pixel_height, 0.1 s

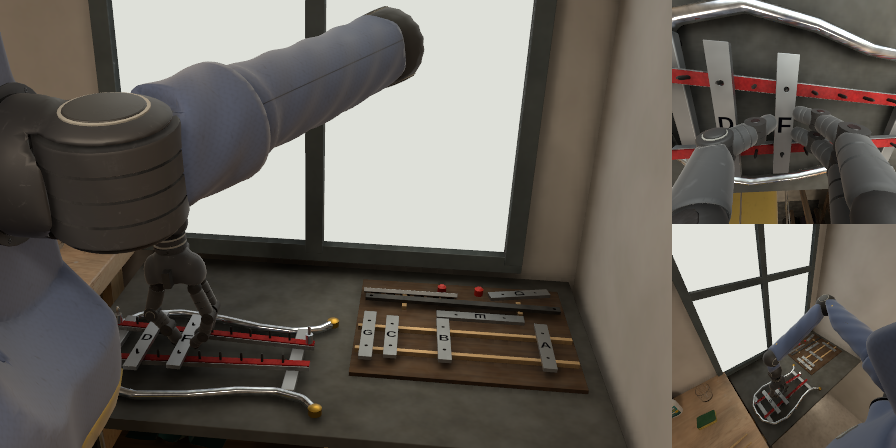R -268 775 1210, 9 100 -1, 99 -9 -11, 19, tips 0 -21 176, 15 21 178, -15 21 178. Base. Camera 827, 1 41 91, 100 -2 0

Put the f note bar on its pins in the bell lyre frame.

R186334049500500500485t500520492i500483494m500483494 B500500500
